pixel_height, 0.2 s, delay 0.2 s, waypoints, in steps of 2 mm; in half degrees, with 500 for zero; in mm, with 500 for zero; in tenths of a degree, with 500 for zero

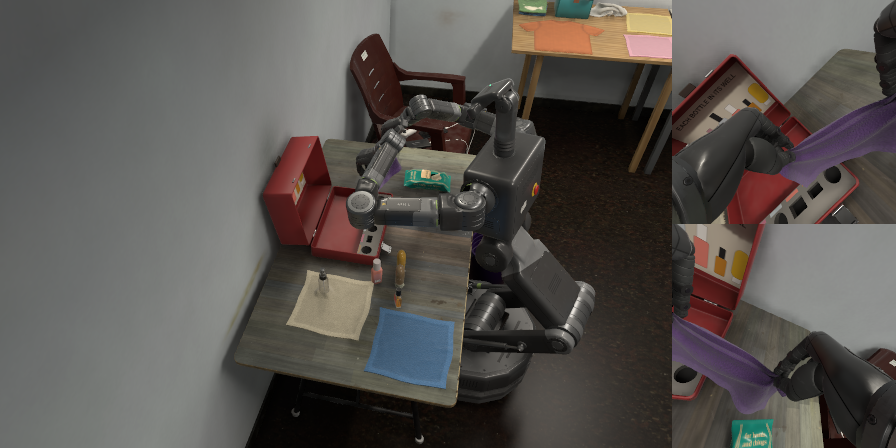R 162 1333 1768, -4 100 -7, -87 0 49, 1, tips 15 35 124, 21 50 125, 7 51 125, -12 47 121, -28 49 109. L 74 1332 1612, 4 100 8, 87 1 -49, 0, tips 17 -36 125, 21 -52 126, 2 -49 124, -13 -46 122, -28 -49 109. Base. Camera 2257, -3 71 71, 100 4 0

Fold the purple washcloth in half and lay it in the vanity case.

R393151465500500499499t507544475i496474485m498487493r500500500l500501500 L370176465500507499500t505454473i497528486m503509494r500499500l500500500 B499500500
